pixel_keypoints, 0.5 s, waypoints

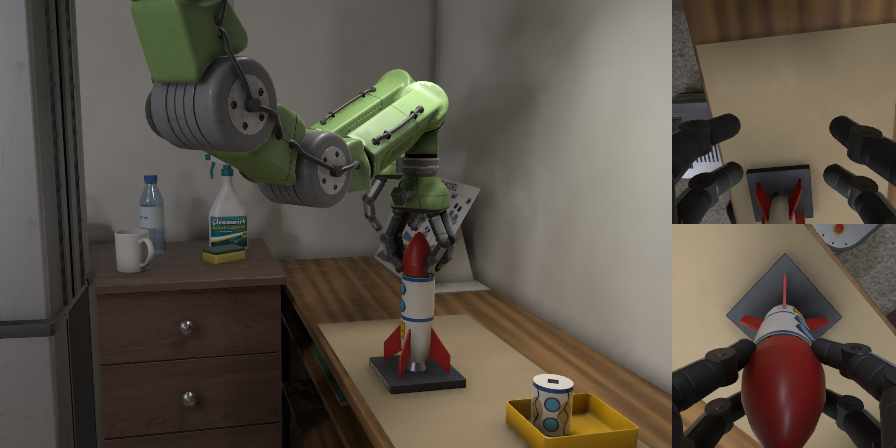R 137 67 1139, 0 99 17, -87 -9 49, 34, tips 19 -25 147, 18 25 146, -18 25 146, -18 -26 146. L 118 -3 1363, -1 99 17, 100 0 9, 58, tips 19 37 146, 18 -37 146, -18 -36 146, -18 37 146. Base. Camera 1248, 0 -99 -17

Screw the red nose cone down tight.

R581453500580563495580554506t498516495i502478492m502478493r502523492 L559407500577496500536496500t500501500i500499500m500499500r500501500 B500500500
